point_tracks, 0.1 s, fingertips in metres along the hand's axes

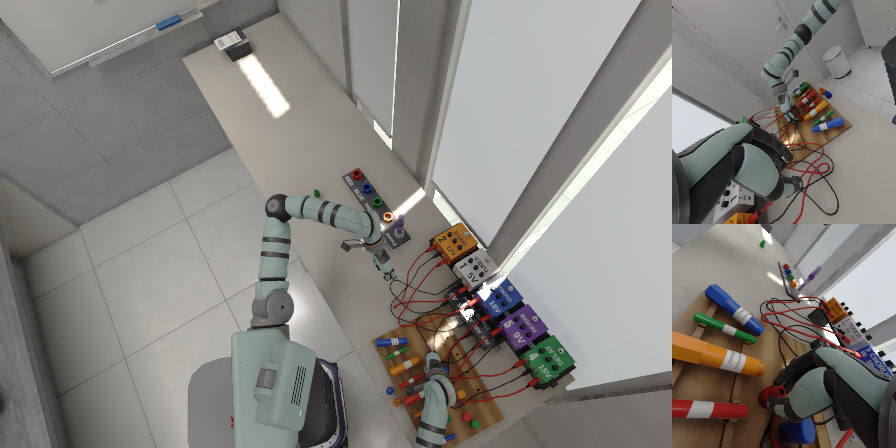R 298 451 1390, 8 42 90, 13 -90 41, 13, tips 13 26 104, 19 52 105, 3 53 105. L 146 150 1344, 8 42 90, -61 -69 38, 20, tips 12 -23 104, 18 -55 105, 3 -56 105. Base. Camera 1509, -8 -42 -90
0: (432.6, 358.5, 1.282)
1: (427.7, 369.1, 1.384)
2: (428.1, 358.3, 1.397)
3 thumb: (0.013, 0.026, 0.104)
4 index: (0.019, 0.052, 0.105)
5 middle: (0.003, 0.053, 0.105)
10: (382.8, 257.7, 1.236)
11: (377.9, 266.6, 1.352)
12: (386.4, 276.1, 1.337)
13 thumb: (0.012, -0.023, 0.104)
14 index: (0.018, -0.055, 0.105)
15 middle: (0.003, -0.056, 0.105)
base: (0.000, 0.000, 0.000)

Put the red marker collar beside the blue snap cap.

0: (433.1, 358.0, 1.269)
1: (428.0, 370.4, 1.369)
2: (428.6, 356.3, 1.386)
3 thumb: (0.012, 0.021, 0.104)
4 index: (0.019, 0.057, 0.105)
5 middle: (0.003, 0.056, 0.105)
10: (382.8, 257.7, 1.236)
11: (377.9, 266.5, 1.352)
12: (386.5, 276.1, 1.336)
13 thumb: (0.012, -0.022, 0.105)
14 index: (0.018, -0.056, 0.105)
